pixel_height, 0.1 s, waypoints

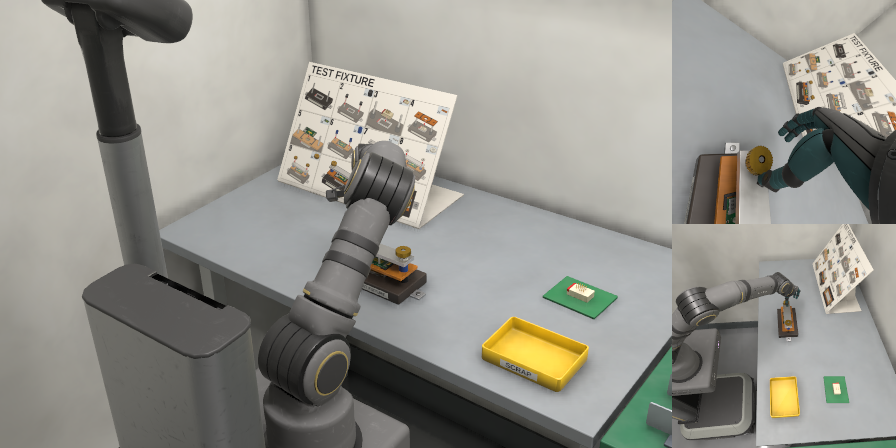R 1 859 1474, 0 100 0, -16 0 99, 55, tips 13 3 104, 20 71 105, 6 71 105. Base. Camera 952, -3 50 86, 100 5 0

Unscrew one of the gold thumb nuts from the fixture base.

R354220093500507500485t499507501i500501500m500500500 B501501501
